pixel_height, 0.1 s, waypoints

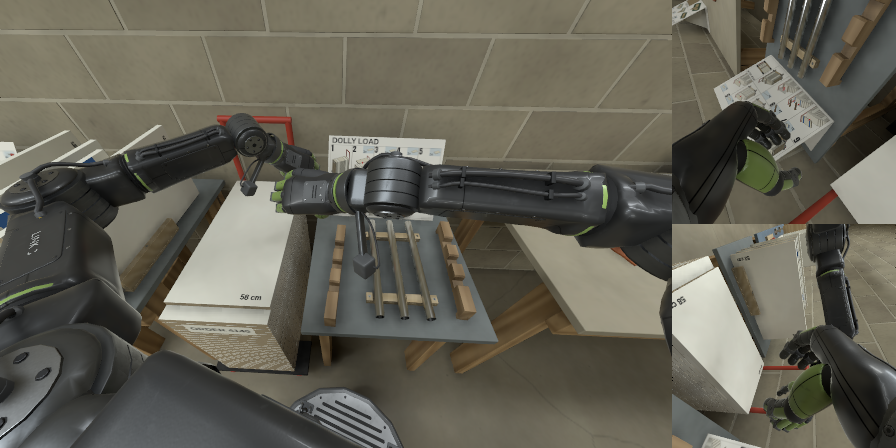R -64 304 338, -15 74 66, -98 -18 -3, 56, tips 15 11 125, 21 82 125, 4 82 125, -13 83 122, -27 85 109. L -108 376 552, -15 73 66, -97 -24 5, 40, tips 15 -19 124, 21 -74 126, 4 -74 125, -12 -75 122, -27 -76 110. Base. Head 21 46. Camera 630, 0 72 70, 100 0 0

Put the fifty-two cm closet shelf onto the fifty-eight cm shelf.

R298193351503506486501t500500500i500501499m500500501l500500500 L307151324502501481499t500500500i500501500m500500500r500499500l499500500 B500500500 E498499
